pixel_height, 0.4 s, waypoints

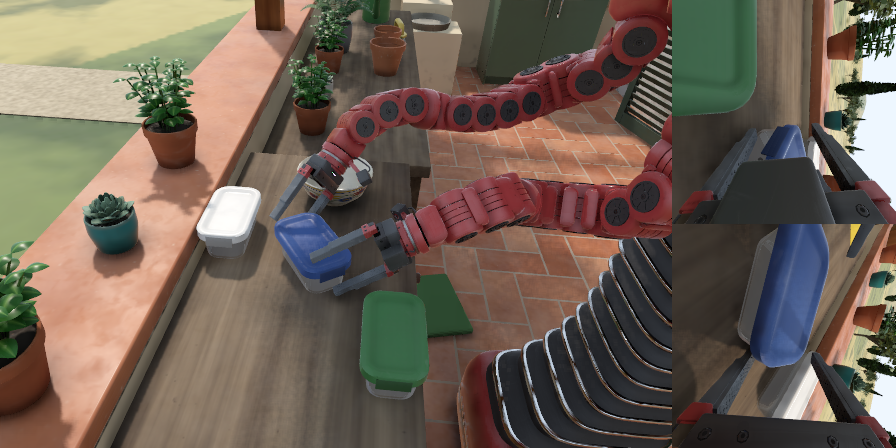R -74 576 762, -56 63 -54, -46 -77 -44, 80. L 7 571 615, -88 45 -13, -45 -89 -7, 80. Camera 632, 2 60 80, 100 -3 0

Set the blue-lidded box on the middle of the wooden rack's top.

R289227053500500500500 L324269059500500500500
